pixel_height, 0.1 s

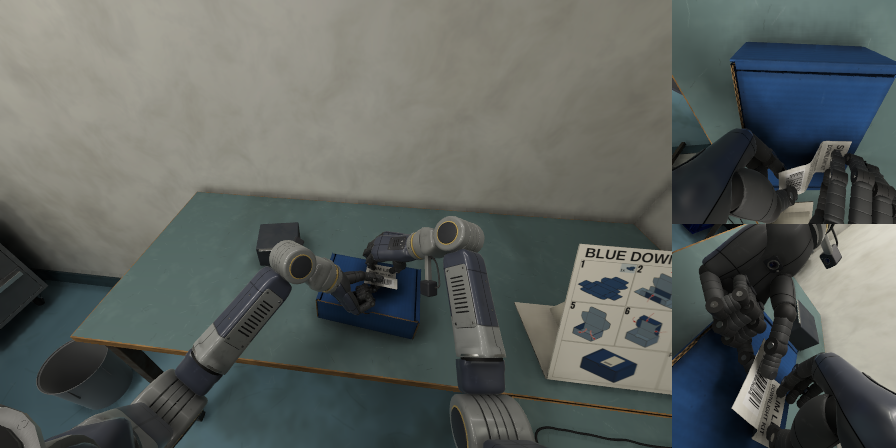R 120 549 456, 2 95 30, -94 -8 32, 32, tips 14 24 124, 21 70 126, 4 71 125, -12 71 121, -27 74 109. L 97 524 392, 91 16 38, 6 -96 26, 0, tips 15 -39 124, 17 -55 125, 7 -45 63, -10 -43 56, -22 -41 51. Base. Camera 646, 0 66 75, 100 0 0

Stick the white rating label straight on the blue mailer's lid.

R382268093500500501502t502498501i500500500m500500500r500501500l500500500 L377281122500500500505t500506500i498492500m500501504r500502505l500501503
